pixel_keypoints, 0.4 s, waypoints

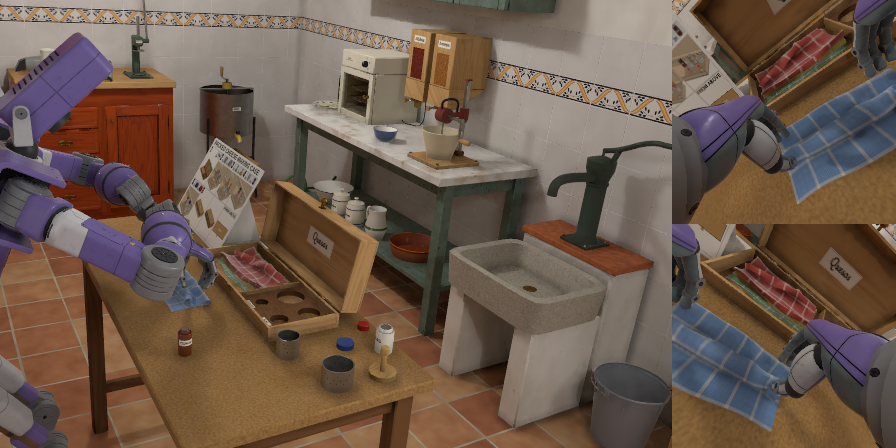R -379 155 1830, -17 94 30, 83 -4 56, 31, tips 15 24 124, 21 70 125, 4 70 125, -12 70 121. L -483 97 1960, -16 94 30, -83 4 -56, 31, tips 15 -24 124, 21 -70 126, 4 -70 125, -13 -71 121. Base. Camera 877, 8 -93 -35

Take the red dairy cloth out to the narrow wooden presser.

R395489515385552519403548516t500500500i500501500m500500500r500500500 L371458517362518522377515517t500500500i500500500m501500501r500500500 B500500500
